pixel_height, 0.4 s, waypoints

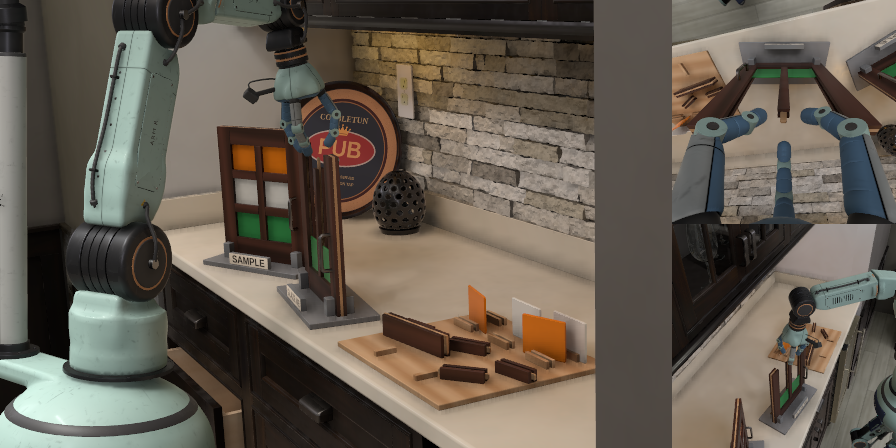R -62 304 2047, 17 99 4, 25 -8 97, 45, tips 0 -31 147, 26 15 147, -26 15 147. Base. Camera 615, -1 22 98, 100 5 0

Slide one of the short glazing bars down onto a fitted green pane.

R315137331498481502498t500501500i499500500m500500500 B500501500
